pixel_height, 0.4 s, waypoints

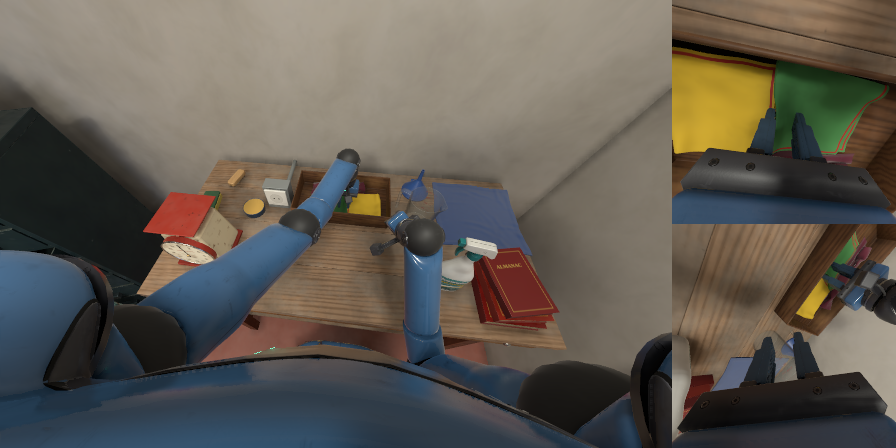R 176 558 362, 2 79 61, -64 -46 62, 28. L 32 712 576, -4 100 0, -99 -4 12, 26. Base. Camera 747, 0 83 56, 100 0 0

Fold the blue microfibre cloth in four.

L340190131518499494500
